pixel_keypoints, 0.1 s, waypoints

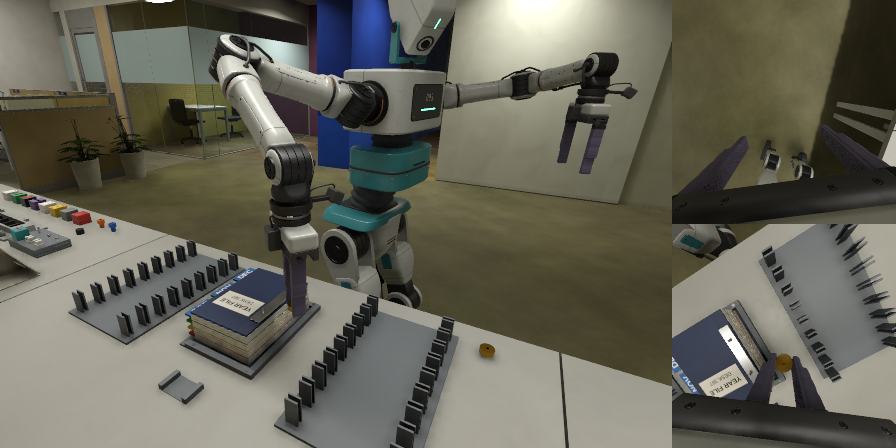R -74 146 647, -1 92 39, 40 36 -84, 27. L 683 -173 1009, -1 93 38, -14 37 -92, 128. Base. Camera 512, 1 -93 -38

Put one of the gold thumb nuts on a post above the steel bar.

R422521565424600538429607577 L746345501747418500723401500 B501500500
